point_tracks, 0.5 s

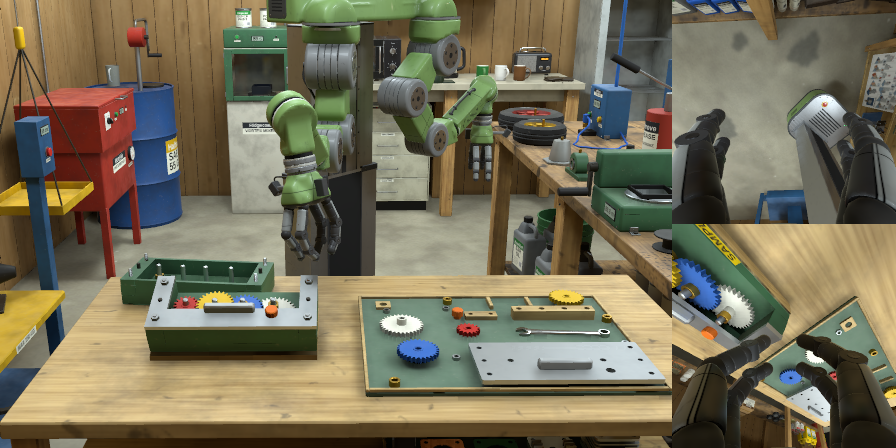R -38 50 1373, 17 97 17, 65 -24 73, 28, tips 19 -22 146, 18 22 147, -18 22 146, -18 -22 147. L 449 -165 2301, 0 95 31, -6 31 -95, 126, tips 18 74 147, 18 -74 147, -18 -74 147, -18 74 147. Base. Camera 1498, 0 -95 -31
0: (303.5, 186.7, 1.353)
1: (306.2, 252.9, 1.356)
2: (323.2, 246.2, 1.390)
3: (0.019, -0.022, 0.146)
4: (0.018, 0.022, 0.147)
5: (-0.018, 0.022, 0.146)
6: (-0.018, -0.022, 0.147)
10: (480.3, 132.5, 2.264)
11: (481.0, 176.1, 2.232)
12: (475.3, 164.8, 2.370)
13: (0.018, 0.074, 0.147)
14: (0.018, -0.074, 0.147)
15: (-0.018, -0.074, 0.147)
16: (-0.018, 0.074, 0.147)
base: (0.000, 0.000, 0.000)

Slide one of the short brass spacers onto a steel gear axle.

0: (367.0, 199.2, 1.384)
1: (367.4, 264.1, 1.383)
2: (385.7, 258.3, 1.413)
4: (0.018, 0.021, 0.147)
6: (-0.018, -0.021, 0.146)
10: (480.4, 132.5, 2.264)
11: (481.0, 176.2, 2.232)
12: (475.3, 164.9, 2.371)
